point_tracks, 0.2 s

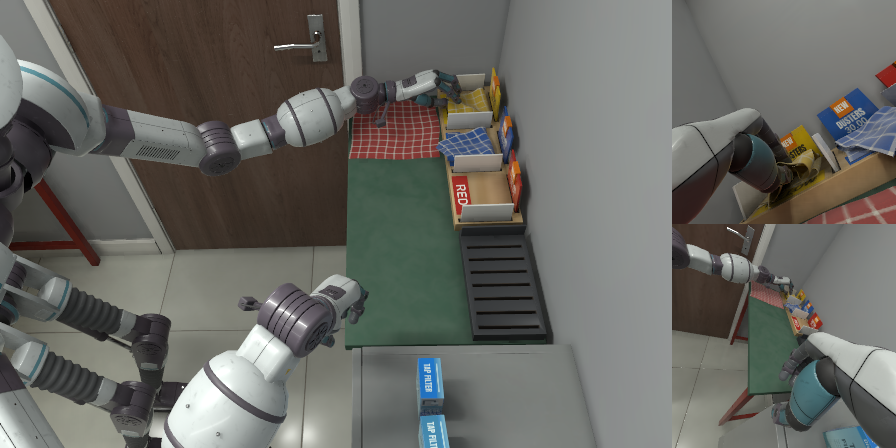R 3 189 1048, 8 63 78, 53 -69 50, 40, tips 21 28 153, 30 88 155, 6 88 154. L 332 -351 1605, 85 27 45, -52 56 65, 1, tips 21 -47 153, 29 -67 156, 6 -69 154. Base. Camera 1125, -8 -62 -78
0: (331.0, 290.2, 0.955)
1: (328.0, 337.5, 1.033)
2: (345.3, 312.4, 1.063)
3: (0.021, 0.028, 0.153)
4: (0.030, 0.088, 0.155)
5: (0.006, 0.088, 0.154)
10: (418.8, 83.2, 1.551)
11: (449.6, 101.8, 1.612)
12: (454.3, 96.6, 1.598)
13: (0.021, -0.047, 0.153)
14: (0.029, -0.067, 0.156)
15: (0.006, -0.069, 0.154)
base: (0.000, 0.000, 0.000)

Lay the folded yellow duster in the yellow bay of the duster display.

0: (331.0, 290.2, 0.955)
1: (328.0, 337.5, 1.033)
2: (345.2, 312.4, 1.063)
3: (0.021, 0.027, 0.153)
10: (419.1, 82.1, 1.549)
11: (445.3, 105.8, 1.623)
12: (459.5, 90.5, 1.583)
13: (0.022, -0.025, 0.152)
14: (0.030, -0.089, 0.156)
15: (0.006, -0.090, 0.154)
